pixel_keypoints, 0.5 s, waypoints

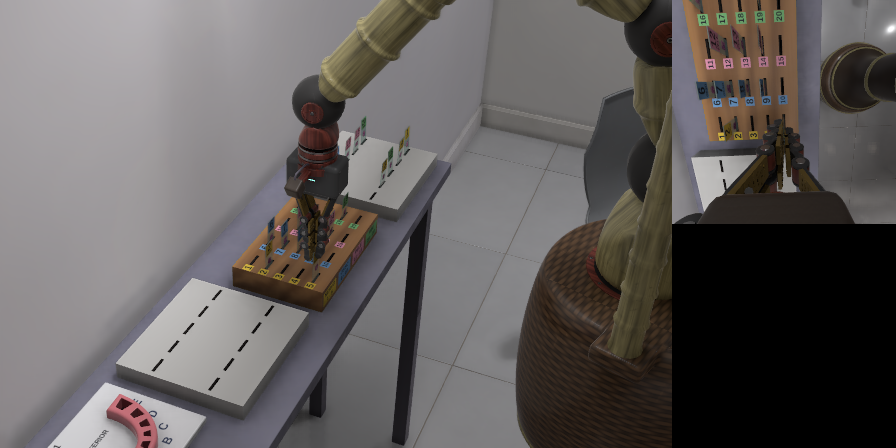R -34 38 1646, -3 82 57, 92 24 -31, 0. Base. Camera 1083, 3 -82 -57

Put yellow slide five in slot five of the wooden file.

R480453504 B500500500
